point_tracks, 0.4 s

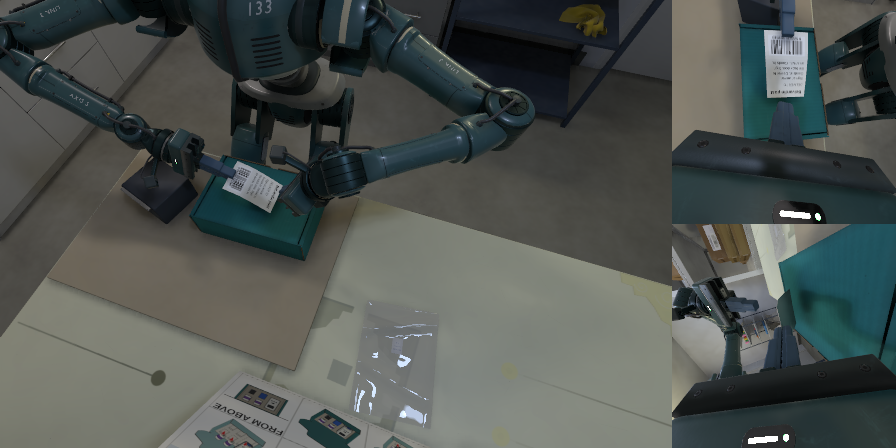R -231 -109 791, 91 40 13, -29 37 88, 0. L -99 -65 738, -53 6 84, 53 -75 39, 0. Base. Camera 810, -1 -46 -89
0: (174.5, 149.1, 0.775)
1: (228.4, 170.5, 0.782)
2: (228.0, 175.0, 0.800)
10: (314.7, 181.7, 0.637)
11: (288.6, 187.2, 0.742)
12: (282.8, 194.3, 0.735)
base: (0.000, 0.000, 0.000)

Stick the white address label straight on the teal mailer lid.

0: (176.8, 155.0, 0.800)
1: (228.9, 175.7, 0.807)
2: (228.6, 180.0, 0.825)
10: (305.8, 179.1, 0.651)
11: (282.5, 186.0, 0.757)
12: (276.7, 193.0, 0.749)
